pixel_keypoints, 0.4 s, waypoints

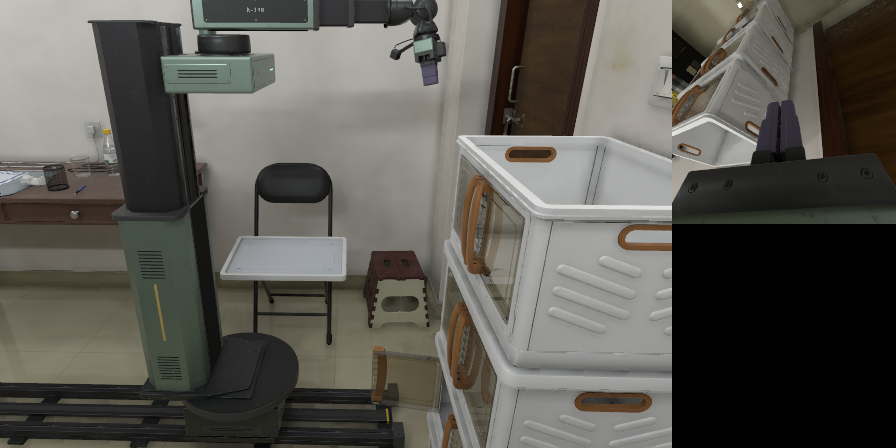R 266 -403 1256, 15 97 17, 43 -22 88, 1. Base. Camera 1344, 0 -93 -38

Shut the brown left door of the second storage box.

R586216468593280455596282448 B500500500
